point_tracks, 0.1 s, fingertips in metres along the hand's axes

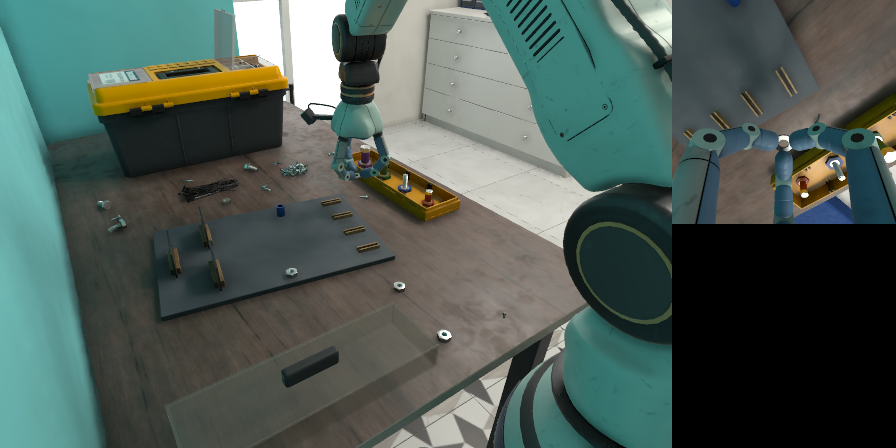R 39 -93 854, 1 85 53, 64 -41 65, 14, tips 0 -15 133, 13 7 133, -13 7 133. Base. Camera 453, -1 -85 -53
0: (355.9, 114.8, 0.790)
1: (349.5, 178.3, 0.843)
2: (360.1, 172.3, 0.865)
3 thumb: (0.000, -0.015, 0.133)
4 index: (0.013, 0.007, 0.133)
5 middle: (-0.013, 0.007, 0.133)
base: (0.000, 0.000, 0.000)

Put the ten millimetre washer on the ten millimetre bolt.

0: (377.6, 110.2, 0.814)
1: (372.3, 171.1, 0.871)
2: (377.7, 167.6, 0.885)
3 thumb: (0.000, -0.011, 0.130)
4 index: (0.008, 0.004, 0.130)
5 middle: (-0.008, 0.004, 0.130)
